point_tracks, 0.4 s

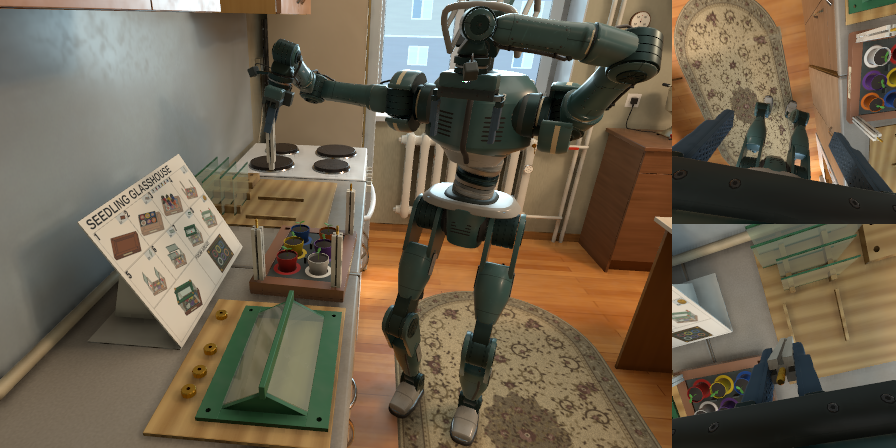R -191 -277 1275, -28 85 44, 13 -42 90, 21. L 263 -189 929, -2 91 42, -87 -23 44, 110. Base. Camera 596, 2 -90 -42
0: (277.9, 84.9, 1.223)
1: (266.5, 128.0, 1.257)
2: (270.3, 124.7, 1.294)
10: (469.4, 72.4, 0.878)
11: (430.8, 128.5, 0.957)
12: (492.7, 137.0, 0.900)
base: (0.000, 0.000, 0.000)

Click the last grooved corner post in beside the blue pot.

0: (293.9, 105.5, 1.155)
1: (282.5, 149.5, 1.198)
2: (284.3, 147.4, 1.217)
